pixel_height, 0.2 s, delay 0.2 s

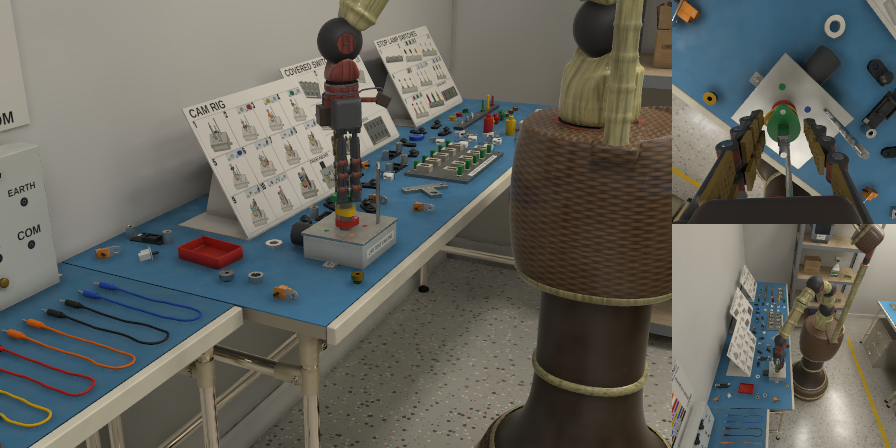R 6 476 1451, 1 100 0, -26 0 96, 47. Base. Camera 615, -1 35 93, 100 2 0

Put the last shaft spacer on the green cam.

R342164185 B500500500
